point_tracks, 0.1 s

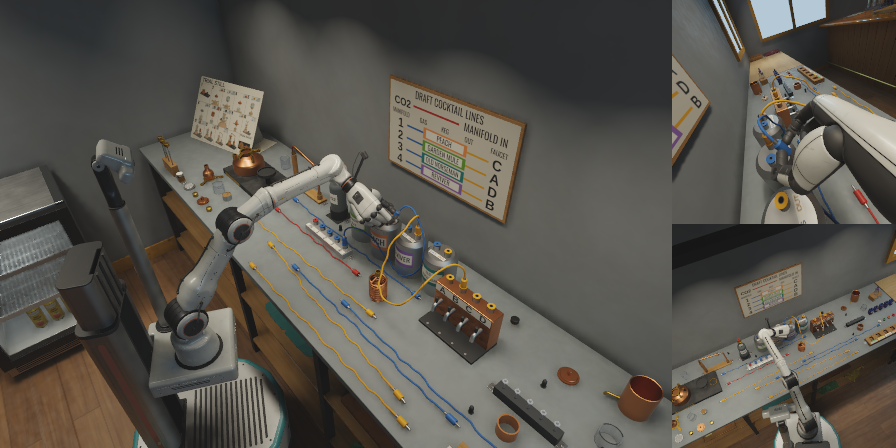R 220 -24 1636, 79 43 43, 11 60 -79, 3, tips 26 49 154, 26 82 156, 9 64 89, -14 62 79, -31 59 72. Base. Camera 2029, -6 -79 -61
0: (370.6, 201.5, 1.584)
1: (395.2, 214.6, 1.645)
2: (396.5, 218.3, 1.627)
3: (0.026, 0.049, 0.154)
4: (0.026, 0.082, 0.156)
5: (0.009, 0.064, 0.089)
6: (-0.014, 0.062, 0.079)
7: (-0.031, 0.059, 0.072)
base: (0.000, 0.000, 0.000)

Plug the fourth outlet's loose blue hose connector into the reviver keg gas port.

0: (375.4, 202.9, 1.594)
1: (401.5, 214.9, 1.648)
2: (402.6, 218.1, 1.632)
3: (0.026, 0.060, 0.149)
4: (0.027, 0.072, 0.151)
6: (-0.014, 0.062, 0.078)
